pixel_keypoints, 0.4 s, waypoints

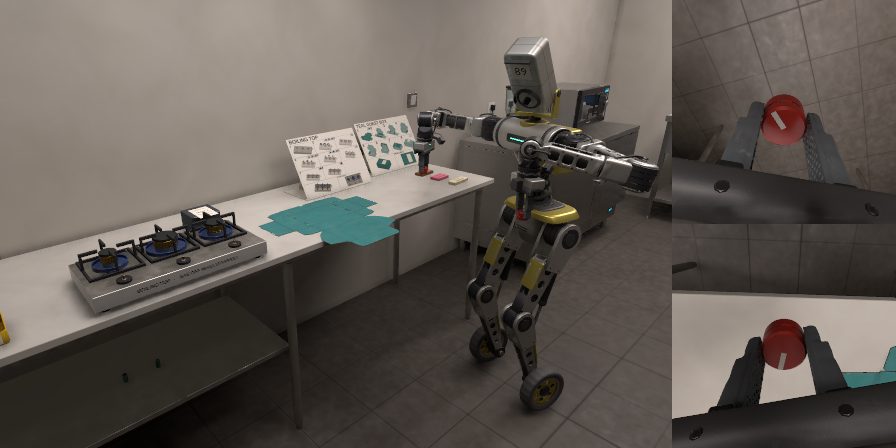R 377 -239 1990, 3 93 38, -57 32 -76, 35. L 594 -36 1467, 3 93 37, 20 36 -91, 35. Base. Camera 702, -3 -93 -37

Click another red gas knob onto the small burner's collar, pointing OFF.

R587375500586415493585417507 L690427500689485503681478497 B500500607
